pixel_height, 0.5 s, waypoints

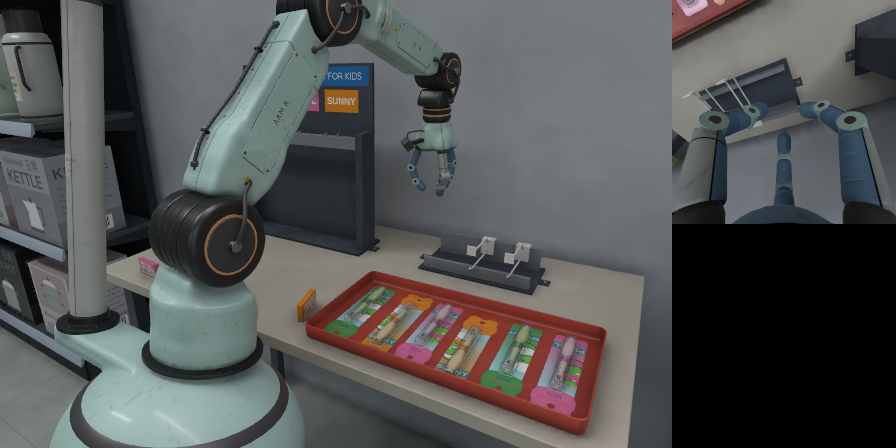R 218 291 1030, 4 100 6, -12 -6 99, 42, tips 0 -29 147, 25 15 147, -25 15 147. Base. Camera 493, -1 34 94, 100 3 0

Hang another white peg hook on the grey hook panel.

R486228100494510504501t500500500i500500500m500500501 B500500500
